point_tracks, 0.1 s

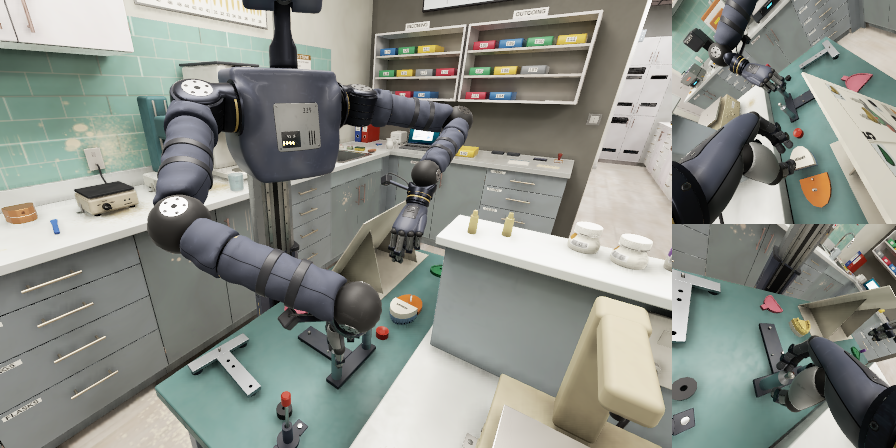R 3 260 630, 0 92 40, -13 -40 91, 27, tips 15 26 125, 24 67 125, 6 68 125, -10 40 66, -22 39 59. L 167 81 818, -1 92 40, 51 -34 79, 16, tips 15 -31 124, 24 -62 126, 7 -62 126, -10 -40 66, -21 -39 59. Base. Camera 566, 1 -92 -39
0: (336.3, 303.4, 0.582)
1: (338.1, 361.2, 0.609)
2: (334.9, 343.2, 0.651)
3: (0.015, 0.026, 0.125)
4: (0.024, 0.067, 0.125)
5: (0.006, 0.068, 0.125)
6: (-0.010, 0.040, 0.066)
7: (-0.022, 0.039, 0.059)
10: (403.1, 211.1, 0.771)
11: (401.1, 251.1, 0.832)
12: (396.3, 256.8, 0.804)
13: (0.015, -0.031, 0.124)
14: (0.024, -0.062, 0.126)
15: (0.007, -0.062, 0.126)
16: (-0.010, -0.040, 0.066)
17: (-0.021, -0.039, 0.059)
base: (0.000, 0.000, 0.000)

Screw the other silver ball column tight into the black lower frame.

0: (336.3, 303.3, 0.583)
1: (342.4, 359.8, 0.612)
2: (329.6, 344.9, 0.647)
7: (-0.021, 0.040, 0.059)
10: (403.0, 211.0, 0.771)
11: (401.0, 251.0, 0.833)
12: (396.2, 256.8, 0.804)
13: (0.015, -0.032, 0.124)
14: (0.024, -0.063, 0.126)
